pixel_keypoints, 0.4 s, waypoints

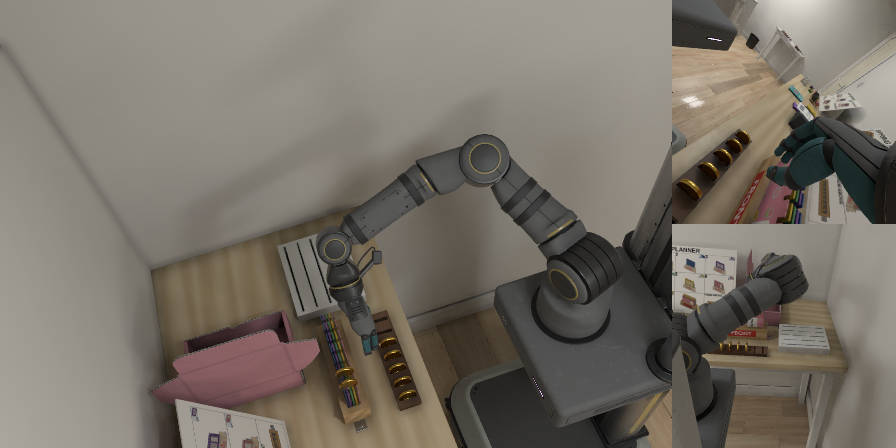R 63 229 1357, 14 62 77, 28 72 -64, 15, tips 13 26 104, 17 53 105, 3 53 105. Base. Camera 2195, -12 -57 -82

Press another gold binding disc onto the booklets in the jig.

R545615569546649565552673564t500500500i500500500m500500500 B500500500
